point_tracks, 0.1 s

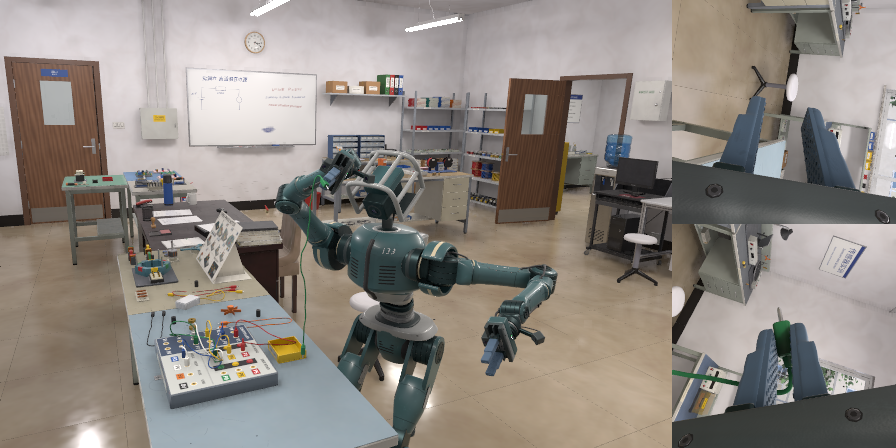R -24 -106 1266, -29 36 -89, 46 -76 -46, 12. L 375 347 1231, -54 51 -67, -38 -86 -35, 30. Base. Camera 846, 2 -97 -23
0: (339.0, 168.7, 1.372)
1: (322.7, 186.2, 1.273)
2: (328.3, 176.1, 1.259)
10: (503.0, 331.9, 1.312)
11: (484.9, 356.3, 1.223)
12: (490.5, 371.6, 1.240)
base: (0.000, 0.000, 0.000)

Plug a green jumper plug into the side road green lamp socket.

0: (338.7, 168.5, 1.373)
1: (323.4, 184.1, 1.272)
2: (326.9, 177.8, 1.262)
10: (502.8, 331.6, 1.312)
11: (484.7, 355.9, 1.223)
12: (490.3, 371.2, 1.240)
base: (0.004, 0.008, 0.009)
